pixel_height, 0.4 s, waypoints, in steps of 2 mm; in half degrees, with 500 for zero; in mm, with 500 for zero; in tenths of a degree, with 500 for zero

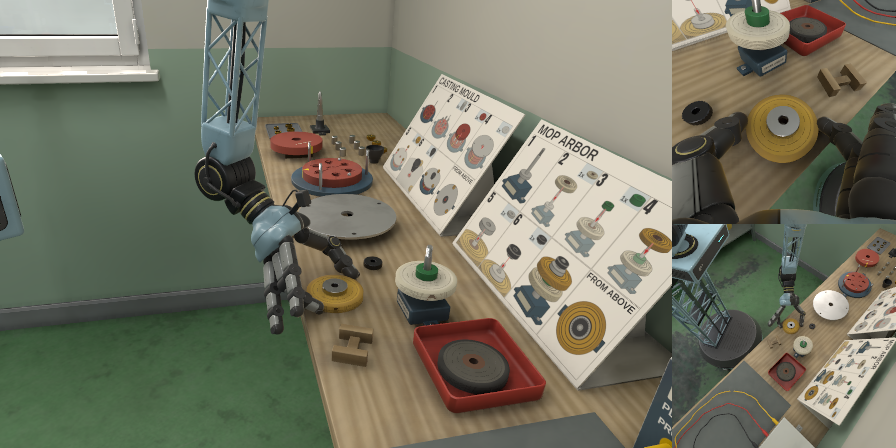R 2 502 744, 70 58 -42, -51 0 -86, 94, tips 0 -62 176, 30 120 161, 0 56 178, -30 123 158. Base. Camera 1372, 1 45 89, 100 -2 0

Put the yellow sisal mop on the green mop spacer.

R330270451500500500482t500522498i500489508m500470496r500487510 B500500500
